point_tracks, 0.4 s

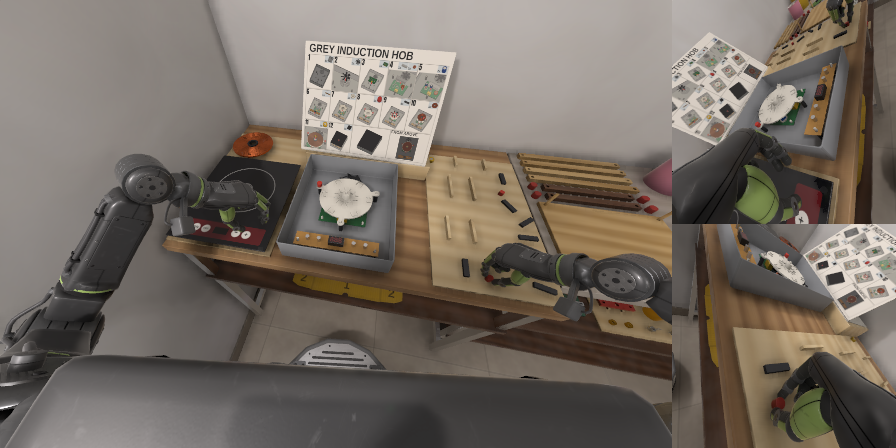R 383 131 552, 1 58 82, -57 -67 48, 3, tips 15 34 124, 16 60 125, 7 44 72, -10 40 64, -21 39 58. L -204 -3 543, 2 55 84, -83 47 -29, 37, tips 15 -21 124, 23 -73 125, 7 -72 125, -10 -40 66, -22 -39 60. Base. Head 3 55. Camera 550, 0 -58 -82
0: (523.3, 253.4, 0.454)
1: (494.5, 279.7, 0.546)
2: (486.2, 272.4, 0.557)
3: (0.015, 0.034, 0.124)
4: (0.016, 0.060, 0.125)
5: (0.007, 0.044, 0.072)
6: (-0.010, 0.040, 0.064)
7: (-0.021, 0.039, 0.058)
10: (230.8, 188.0, 0.443)
11: (239.6, 227.1, 0.535)
12: (261.7, 216.2, 0.552)
13: (0.015, -0.021, 0.124)
14: (0.023, -0.073, 0.125)
15: (0.007, -0.072, 0.125)
16: (-0.010, -0.040, 0.066)
17: (-0.022, -0.039, 0.060)
base: (0.000, 0.000, 0.000)
head: (0.048, 0.957)

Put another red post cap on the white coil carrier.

0: (536.3, 231.9, 0.412)
1: (501.7, 263.9, 0.505)
2: (493.6, 257.2, 0.515)
3: (0.016, 0.048, 0.119)
4: (0.018, 0.047, 0.121)
5: (0.007, 0.044, 0.069)
6: (-0.010, 0.040, 0.060)
7: (-0.020, 0.040, 0.055)
10: (230.8, 188.0, 0.443)
11: (239.6, 227.1, 0.535)
12: (261.7, 216.2, 0.551)
17: (-0.021, -0.039, 0.060)
